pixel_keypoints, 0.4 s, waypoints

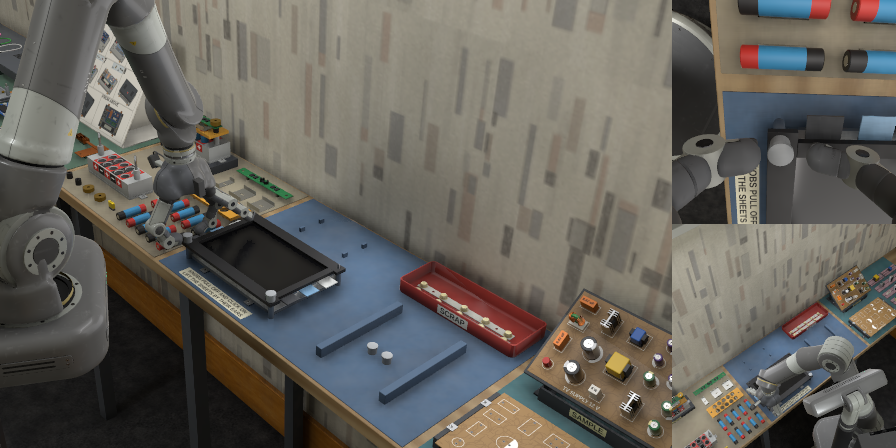R -289 26 1634, 0 85 53, 74 -36 57, 32, tips 0 -29 158, 30 125 157, 0 26 160, -30 125 157. Base. Camera 899, 3 -86 -50

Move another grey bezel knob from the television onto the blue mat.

R347439500344524502362512498t500505500i500501500m500495500r500500501 B500500500
